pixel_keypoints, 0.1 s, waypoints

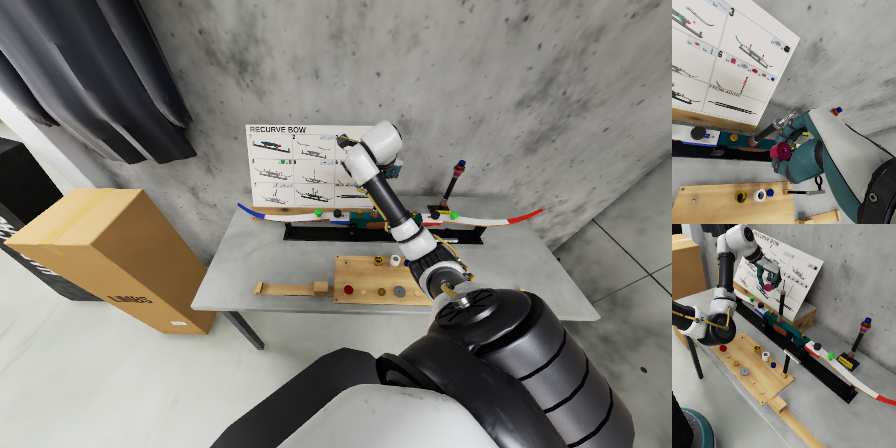R 132 -122 702, 1 67 74, 42 -67 61, 21, tips 15 29 124, 24 64 126, 6 65 125, -10 43 56, -22 41 51. Base. Head -34 47. Camera 756, 0 -68 -73

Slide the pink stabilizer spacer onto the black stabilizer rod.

R553344484546405491548399479t501515496i499492498m500493498r500500500l500500500 B500500500 E501500
